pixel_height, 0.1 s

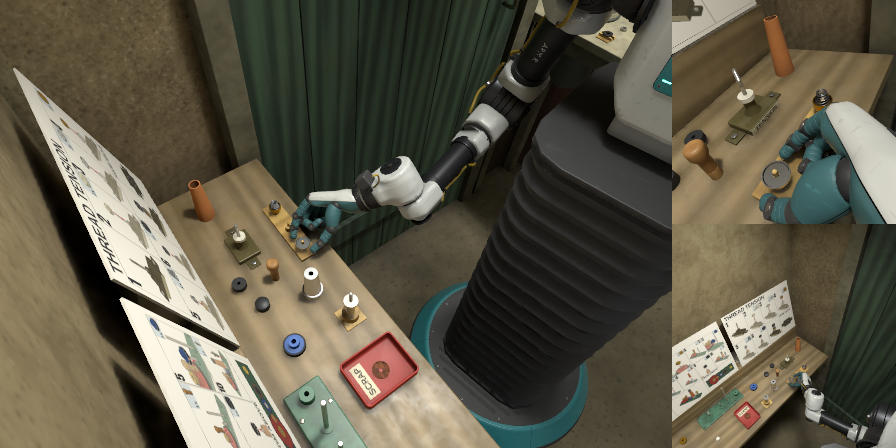R -74 747 512, -49 64 -59, -77 0 64, 23, tips 15 21 125, 15 74 126, 7 44 74, -10 40 66, -22 39 59. Base. Camera 774, -1 80 59, 100 1 0

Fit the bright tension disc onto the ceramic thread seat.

R303239027500500500498t500503500i500497500m500500500r500500500l500500500 B500500500
